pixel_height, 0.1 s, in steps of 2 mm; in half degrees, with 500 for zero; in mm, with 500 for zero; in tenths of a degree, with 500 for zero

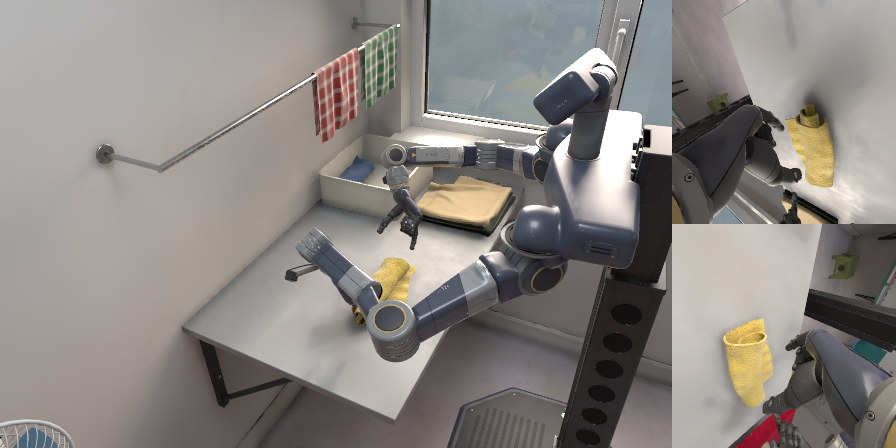R 116 920 1276, -47 61 -64, 86 49 -17, 63, tips 15 -6 124, 15 100 125, 6 43 75, -10 40 66, -22 39 60. L -2 921 1068, 31 58 76, -40 -64 65, 45, tips 15 -6 125, 15 -88 126, 7 -43 74, -10 -40 66, -21 -39 60. Base. Camera 1808, -4 56 83, 100 7 0

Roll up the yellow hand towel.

R395240438491513483503t500498500i500502500m500500500r500500500l500500500 L359287438487482479507t501506500i500495500m500500500r500500500l500500500 B500500500
